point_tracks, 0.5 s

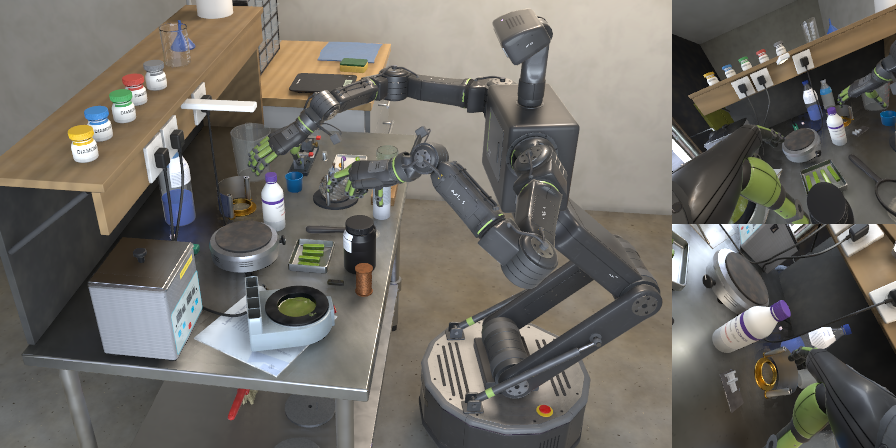R -162 -155 2087, -29 67 69, -80 22 -55, 96, tips 15 -23 116, 21 117 116, 4 120 116, -12 123 111, -29 119 90. L 46 -68 1719, -28 59 76, 94 32 10, 96, tips 15 12 123, 23 -105 124, 6 -107 125, -10 -41 66, -21 -39 60. Base. Camera 1873, -2 -85 -52
0: (287.6, 135.2, 2.005)
1: (294.3, 163.7, 2.120)
2: (259.2, 171.3, 2.055)
3: (0.015, -0.023, 0.116)
4: (0.021, 0.117, 0.116)
5: (0.004, 0.120, 0.116)
6: (-0.012, 0.123, 0.111)
7: (-0.029, 0.119, 0.090)
10: (371.8, 159.2, 1.628)
11: (378.9, 201.5, 1.725)
12: (331.4, 185.0, 1.713)
13: (0.015, 0.012, 0.123)
14: (0.023, -0.105, 0.124)
15: (0.006, -0.107, 0.125)
16: (-0.010, -0.041, 0.066)
17: (-0.021, -0.039, 0.060)
base: (0.000, 0.000, 0.000)

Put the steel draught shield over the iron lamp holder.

0: (274.5, 148.4, 2.000)
1: (268.7, 168.1, 2.123)
2: (240.9, 181.2, 2.039)
3: (0.015, -0.029, 0.113)
4: (0.021, 0.122, 0.113)
5: (0.004, 0.123, 0.115)
7: (-0.029, 0.119, 0.091)
13: (0.015, 0.013, 0.123)
14: (0.023, -0.106, 0.125)
15: (0.006, -0.106, 0.126)
16: (-0.010, -0.040, 0.065)
